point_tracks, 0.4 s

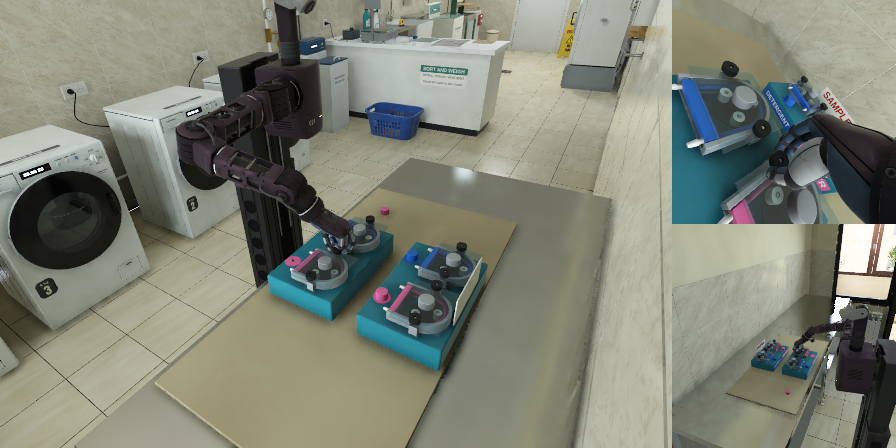R 4 60 968, 5 83 55, 99 2 -12, 19, tips 14 24 105, 20 55 105, 5 55 105, -8 33 55, -18 33 50. Base. Camera 691, -5 -84 -55
0: (334.3, 205.3, 0.903)
1: (328.8, 247.2, 0.971)
2: (344.6, 247.7, 0.966)
3: (0.014, 0.024, 0.105)
4: (0.020, 0.055, 0.105)
5: (0.005, 0.055, 0.105)
6: (-0.008, 0.033, 0.055)
7: (-0.018, 0.033, 0.050)
base: (0.000, 0.000, 0.000)

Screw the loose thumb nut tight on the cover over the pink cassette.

0: (334.7, 205.3, 0.903)
1: (332.9, 246.6, 0.972)
2: (340.8, 248.3, 0.965)
3: (0.015, 0.054, 0.092)
4: (0.018, 0.042, 0.100)
5: (0.004, 0.041, 0.099)
6: (-0.008, 0.034, 0.051)
7: (-0.017, 0.033, 0.047)
